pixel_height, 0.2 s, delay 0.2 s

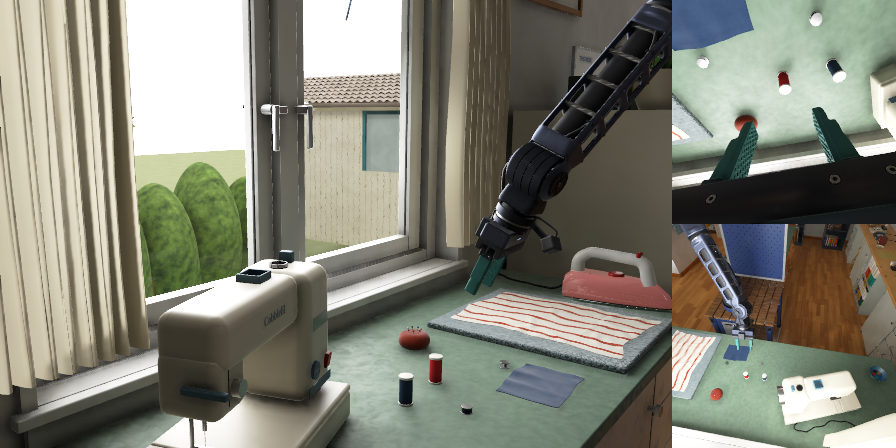R 260 301 1128, -34 91 23, -59 -1 -81, 60. Camera 513, 0 17 99, 100 0 0

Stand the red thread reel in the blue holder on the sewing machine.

R462316136505462508500
